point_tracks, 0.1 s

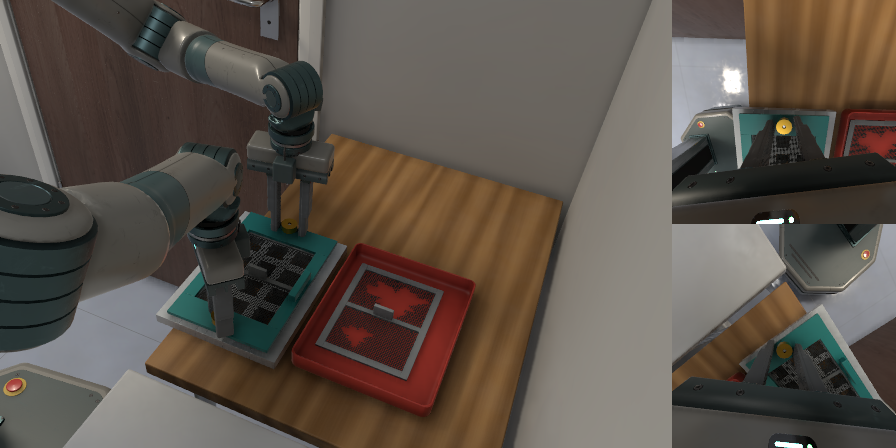R -168 135 920, -6 75 66, -37 -63 68, 37. L -79 1 1077, -6 75 66, 97 20 -13, 37. Base. Camera 1515, 6 -75 -66
0: (214.1, 256.8, 0.840)
1: (224.6, 330.0, 0.900)
2: (215.0, 301.3, 0.939)
10: (289.6, 166.9, 0.998)
11: (304.6, 226.9, 1.074)
12: (272.5, 220.3, 1.081)
base: (0.000, 0.000, 0.000)

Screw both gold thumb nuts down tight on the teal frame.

0: (214.1, 256.4, 0.839)
1: (232.9, 325.7, 0.906)
2: (206.6, 304.7, 0.932)
10: (289.6, 167.1, 0.998)
11: (304.7, 221.8, 1.084)
12: (271.9, 225.7, 1.071)
